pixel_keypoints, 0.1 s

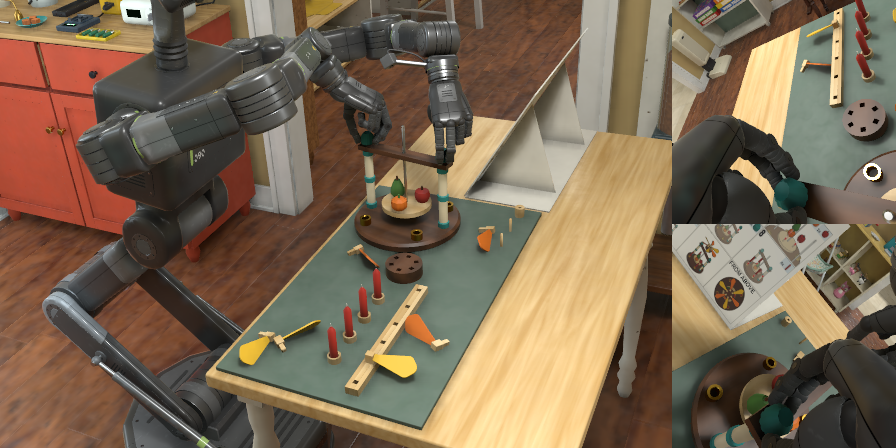R 66 -180 1758, 8 85 52, 99 -2 -12, 21, tips 14 27 124, 24 63 125, 6 62 125, -10 40 59, -21 40 53. L 209 -138 1665, 9 85 52, -8 -52 85, 20, tips 15 -29 124, 24 -64 126, 6 -63 125, -10 -40 61, -21 -40 55. Base. Camera 955, -8 -85 -52

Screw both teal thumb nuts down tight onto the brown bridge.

R527288501526367502536370498t503512497i499495498m500496498r500501498l500501498 L604309500607390496604398505t500489497i499506498m500505498r500500498l500500499 B500500500
